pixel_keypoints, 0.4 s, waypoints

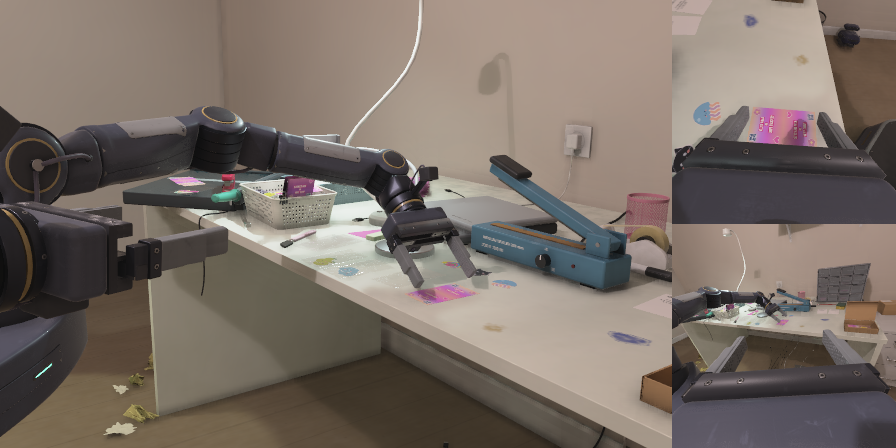R -144 4 562, 54 -12 83, 84 15 -53, 110. L 176 82 1143, 39 77 -50, -86 11 -50, 99. Camera 1120, 0 -97 -23

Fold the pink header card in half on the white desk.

R185542500268489500381525499 L573508500578601499633584500
